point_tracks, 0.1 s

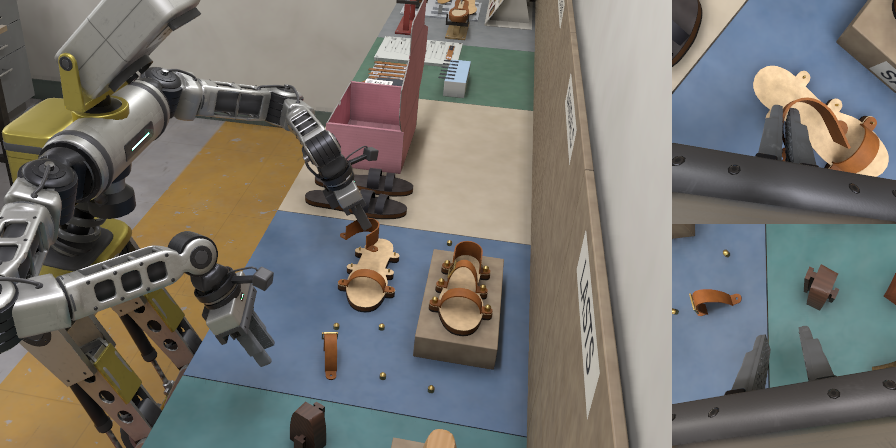R -116 203 1246, 48 76 44, -5 52 -85, 33. L 61 -4 1670, 42 70 57, 23 53 -82, 6. Base. Camera 965, 2 -85 -53
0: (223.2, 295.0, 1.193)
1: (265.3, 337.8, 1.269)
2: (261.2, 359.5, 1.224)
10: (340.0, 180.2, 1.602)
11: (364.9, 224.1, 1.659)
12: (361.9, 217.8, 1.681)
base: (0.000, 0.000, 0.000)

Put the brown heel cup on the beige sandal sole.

10: (349.6, 182.5, 1.620)
11: (372.1, 221.5, 1.692)
12: (367.5, 217.0, 1.707)
